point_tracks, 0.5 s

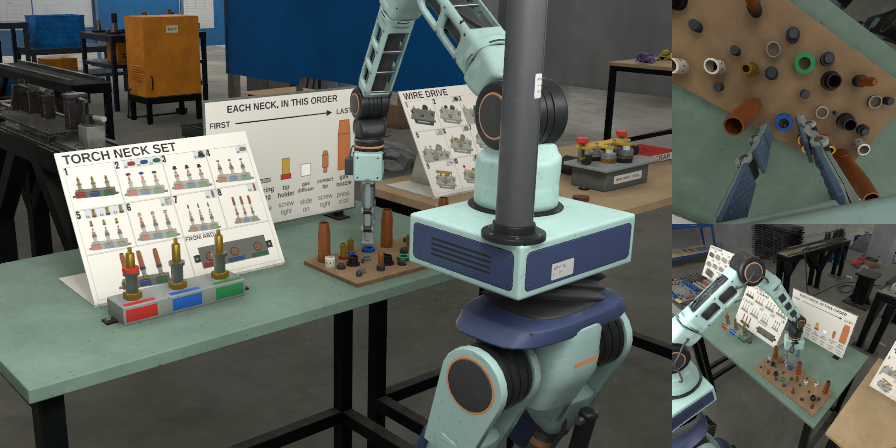R 71 17 1868, 0 96 28, -10 27 -96, 38. Base. Camera 586, 0 -96 -28
0: (367.9, 177.0, 1.835)
1: (368.3, 227.0, 1.896)
2: (366.5, 234.6, 1.840)
base: (0.000, 0.000, 0.000)

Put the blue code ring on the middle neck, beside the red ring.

0: (367.9, 181.9, 1.838)
1: (368.2, 231.7, 1.899)
2: (366.4, 239.4, 1.843)
